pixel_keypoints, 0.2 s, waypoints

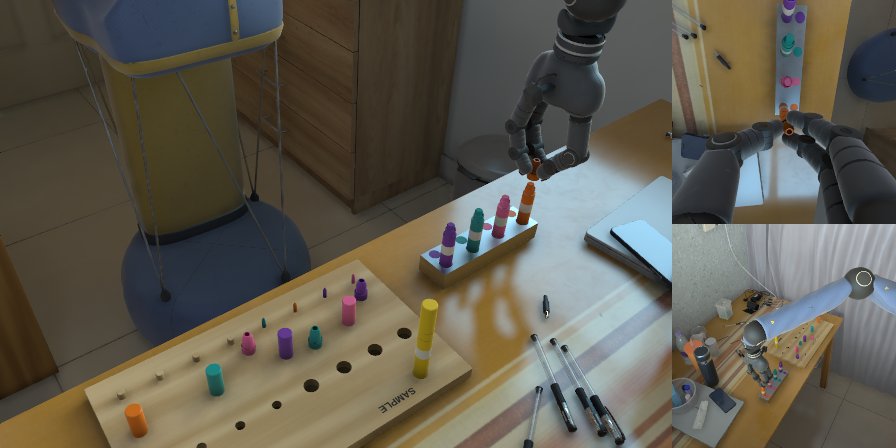R 304 -90 960, -5 74 67, -57 -57 59, 0, tips 0 -11 177, 15 12 178, -15 8 178. Base. Camera 686, 0 -77 -64

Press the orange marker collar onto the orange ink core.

R723306501707415501697405501t500505497i500495498m500497499 B500500500
